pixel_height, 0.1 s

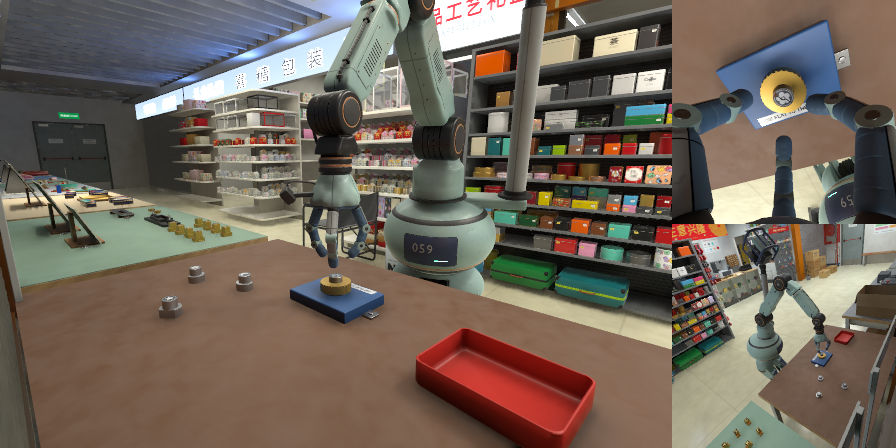R -1 184 618, 0 100 0, 13 -1 99, 54, tips 0 -41 146, 28 16 144, -28 16 144. Base. Camera 280, 0 20 98, 100 1 0

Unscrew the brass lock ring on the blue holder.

R335252097500500500518t500497501i511506502m489506502 B500500500
